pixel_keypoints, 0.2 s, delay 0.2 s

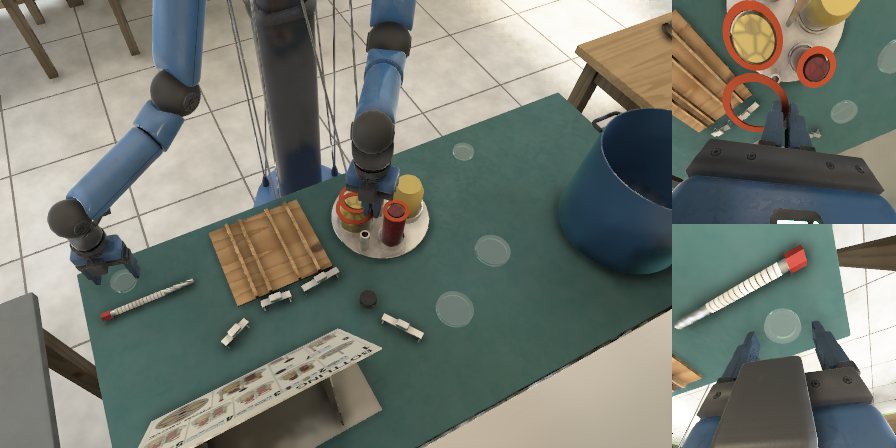R -502 115 1093, 1 56 83, -98 17 -10, 77. L 77 -32 1009, 6 57 82, 94 23 -23, 10. Base. Camera 1013, 0 -55 -83

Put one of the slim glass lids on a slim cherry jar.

R259533500 L580404482582464483572462482 B500500500
